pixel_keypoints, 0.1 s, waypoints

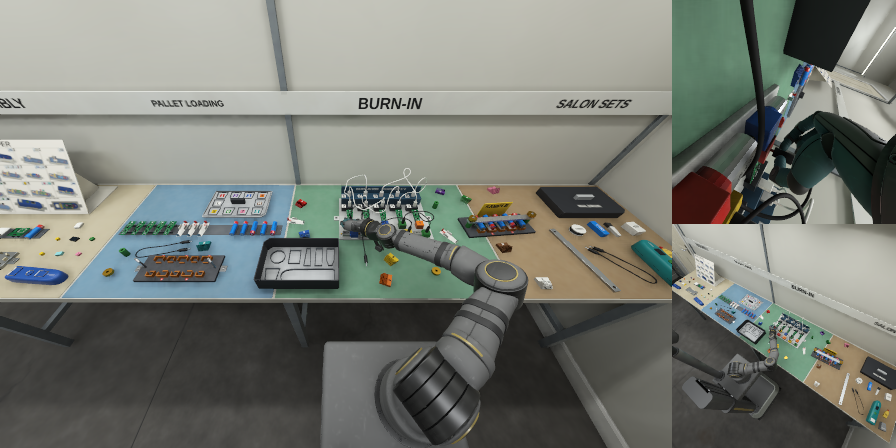R 57 -16 894, -2 -35 94, -100 -1 -3, 4, tips 13 28 91, 15 49 93, 6 38 52. Base. Head 0 48. Camera 698, 0 -67 -74

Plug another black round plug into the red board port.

R516507490518490491509489491t500496500i499504500m500499501 B500500499 E498501
